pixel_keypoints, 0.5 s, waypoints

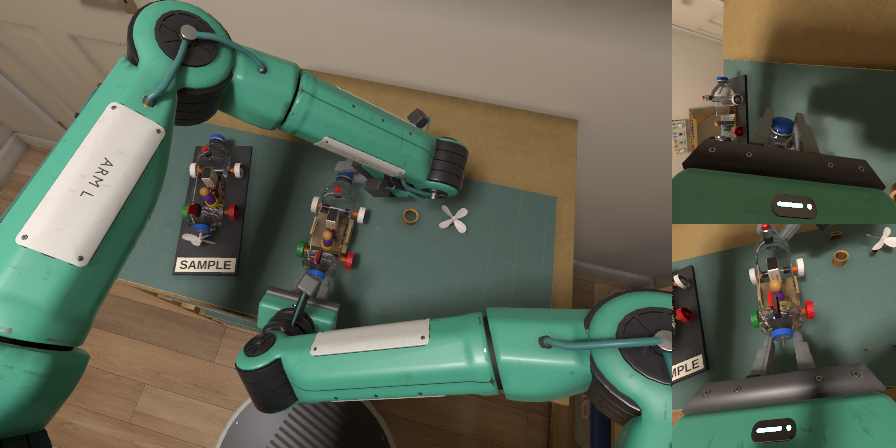R -36 100 639, 19 -37 91, 97 22 -11, 27. L 24 -100 721, -64 -8 76, 67 43 60, 30. Base. Camera 700, -3 -38 -93

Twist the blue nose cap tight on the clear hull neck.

R457651499472584497483587501 L519387457520426480499417518 B500500500
